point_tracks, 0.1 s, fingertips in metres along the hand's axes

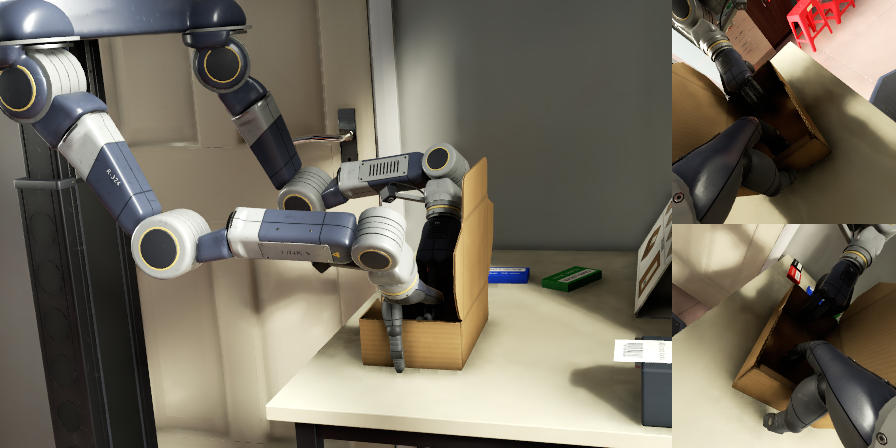R 109 191 1355, 11 97 23, 38 -26 89, 74, tips 15 3 124, 24 91 125, 6 92 126, -10 40 67, -23 39 60. L 169 129 1531, 12 96 25, 30 -27 92, 15, tips 15 -30 125, 23 -59 124, 6 -59 123, -10 -43 54, -22 -42 50. Base. Camera 498, -7 -97 -21
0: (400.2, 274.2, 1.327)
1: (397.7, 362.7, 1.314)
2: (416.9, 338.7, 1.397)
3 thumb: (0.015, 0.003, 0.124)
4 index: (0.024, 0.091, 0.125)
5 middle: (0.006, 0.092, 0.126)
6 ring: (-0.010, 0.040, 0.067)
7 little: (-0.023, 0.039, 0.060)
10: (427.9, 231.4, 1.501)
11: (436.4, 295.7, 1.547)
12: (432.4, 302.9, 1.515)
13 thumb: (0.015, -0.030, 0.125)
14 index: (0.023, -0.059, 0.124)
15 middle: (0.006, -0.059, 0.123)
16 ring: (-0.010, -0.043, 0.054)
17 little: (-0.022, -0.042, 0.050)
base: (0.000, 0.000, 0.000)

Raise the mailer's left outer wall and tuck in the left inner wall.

0: (400.8, 284.1, 1.329)
1: (395.0, 372.5, 1.313)
2: (414.9, 349.5, 1.398)
4 index: (0.024, 0.090, 0.124)
5 middle: (0.007, 0.093, 0.128)
7 little: (-0.024, 0.037, 0.060)
10: (430.9, 238.3, 1.509)
11: (436.1, 304.0, 1.548)
12: (433.9, 308.1, 1.529)
13 thumb: (0.018, -0.059, 0.114)
14 index: (0.022, -0.051, 0.121)
15 middle: (0.005, -0.051, 0.120)
16 ring: (-0.010, -0.043, 0.056)
17 little: (-0.021, -0.042, 0.051)
